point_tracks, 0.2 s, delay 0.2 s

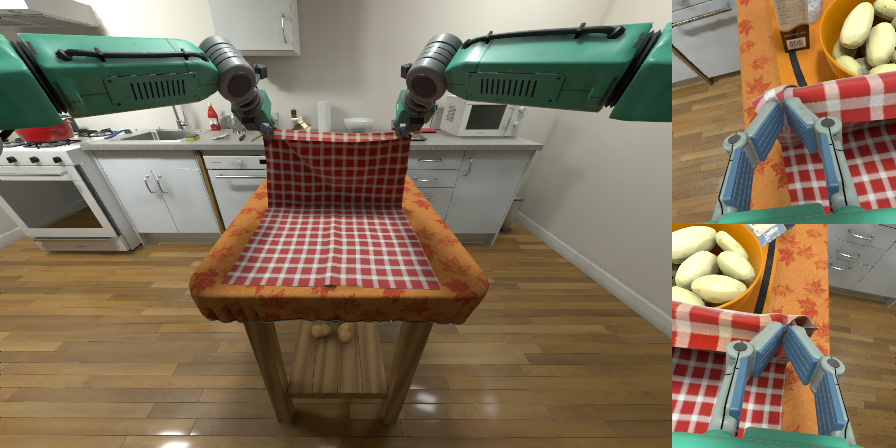R 176 -248 599, 4 7 100, 100 2 -4, 3. L -185 -256 611, 3 7 100, 100 2 -3, 3. Base. Head 0 32. Camera 1255, 0 -85 -53
0: (415.5, 102.9, 0.479)
1: (396.7, 130.0, 0.599)
2: (405.4, 130.1, 0.598)
10: (249.0, 102.7, 0.492)
11: (271.3, 129.3, 0.611)
12: (262.8, 129.2, 0.612)
base: (0.000, 0.000, 0.000)
head: (0.001, 0.550)

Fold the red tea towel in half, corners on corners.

0: (419.9, 120.2, 0.447)
1: (399.9, 156.2, 0.561)
2: (408.0, 156.4, 0.560)
10: (242.2, 119.3, 0.460)
11: (265.4, 154.7, 0.573)
12: (257.7, 154.6, 0.574)
head: (0.004, 0.550)
